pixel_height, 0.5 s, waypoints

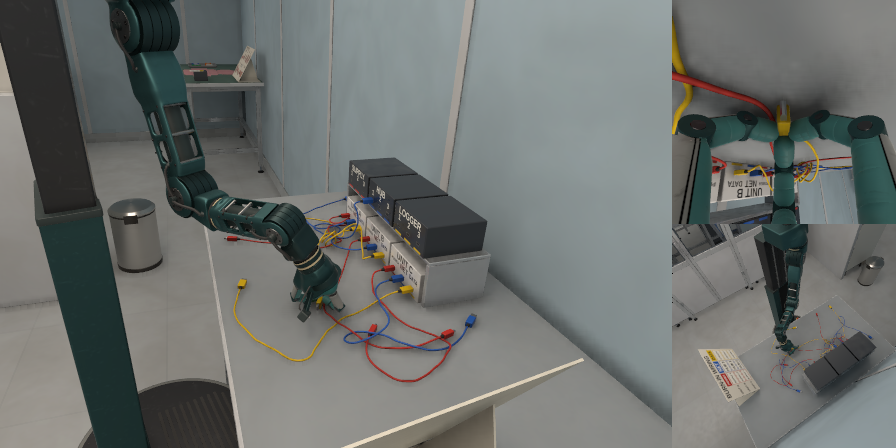R -11 585 860, 9 84 54, -73 -32 61, 5, tips 0 -14 137, 12 7 138, -5 3 134. Base. Camera 596, 1 42 91, 100 -3 0

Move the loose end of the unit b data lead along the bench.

R317288030501501501495t500509494i488492491m505496495 B500500500
